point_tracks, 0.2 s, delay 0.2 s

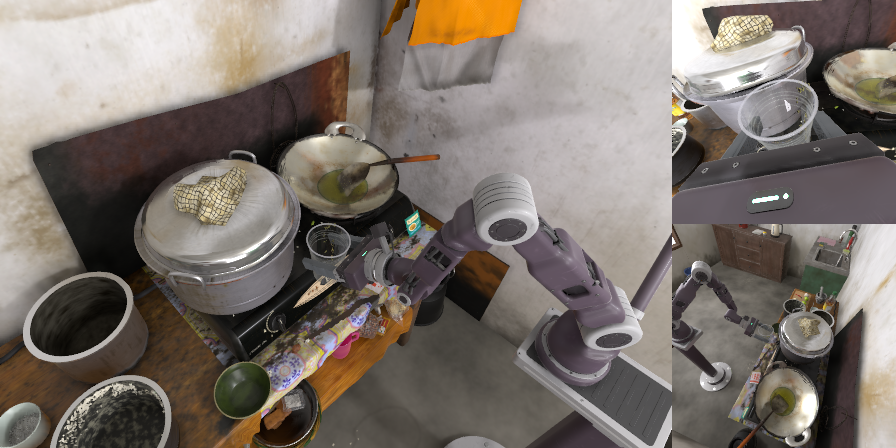R -31 59 915, -73 -14 67, 60 -59 53, 77. Camera 1021, 1 -66 -75
0: (363.4, 261.0, 0.835)
1: (306.7, 264.3, 0.889)
2: (334.3, 236.4, 0.941)

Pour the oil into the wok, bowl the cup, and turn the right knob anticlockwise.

0: (336.1, 311.7, 0.821)
1: (279.1, 316.4, 0.869)
2: (305.1, 283.9, 0.923)
